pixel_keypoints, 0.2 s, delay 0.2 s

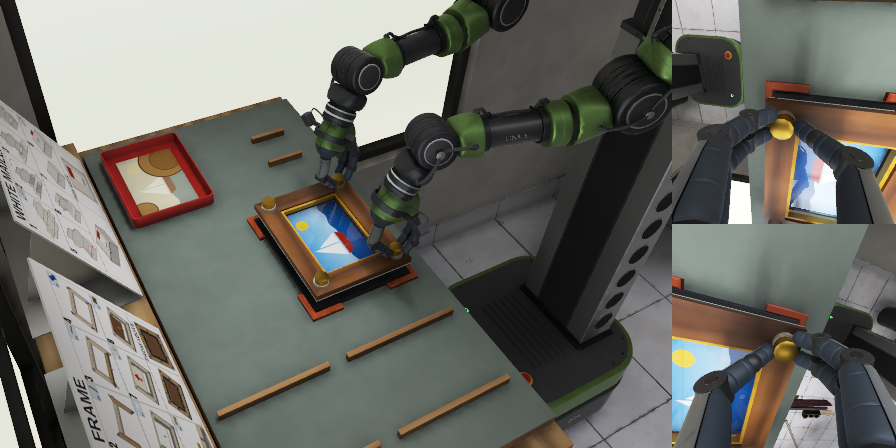R 3 -96 1406, 4 62 78, 62 -63 47, 18, tips 0 -18 146, 12 17 147, -12 17 147. L 109 41 1275, 8 66 75, -88 40 -26, 17, tips 0 18 146, 12 -15 147, -12 -19 147. Base. Camera 1886, 5 -70 -71

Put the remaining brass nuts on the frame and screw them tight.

R507366499505442496498414504t500493499i500507500m500508500 L566472495557549491561516508t500508500i500493500m500495500 B500500500
